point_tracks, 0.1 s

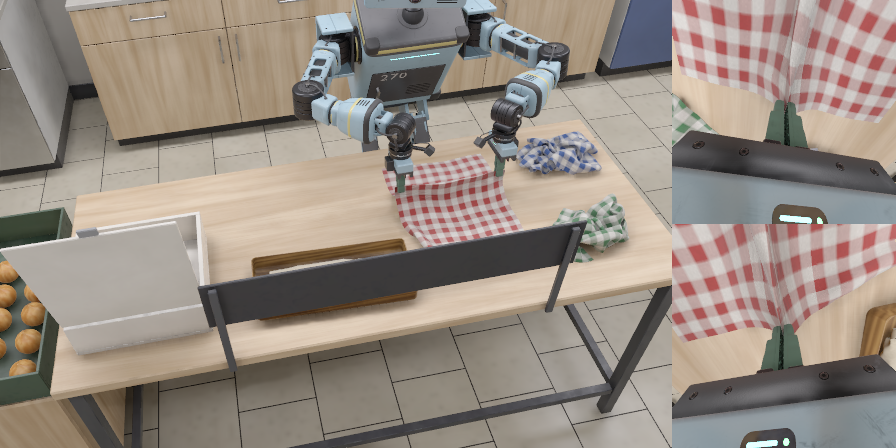R 195 -110 1914, 6 76 65, 18 63 -76, 2. L 501 -162 1952, 5 76 65, -19 -63 75, 3. Base. Camera 1386, -3 -70 -71
0: (399.7, 153.5, 1.836)
1: (398.6, 184.4, 1.922)
2: (400.5, 188.7, 1.905)
10: (502.1, 137.5, 1.874)
11: (496.1, 168.3, 1.961)
12: (498.9, 172.6, 1.944)
base: (0.000, 0.000, 0.000)

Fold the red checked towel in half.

0: (399.8, 143.5, 1.813)
1: (399.0, 176.3, 1.895)
2: (400.8, 180.2, 1.879)
10: (503.8, 127.9, 1.850)
11: (498.0, 160.2, 1.934)
12: (501.2, 164.6, 1.915)
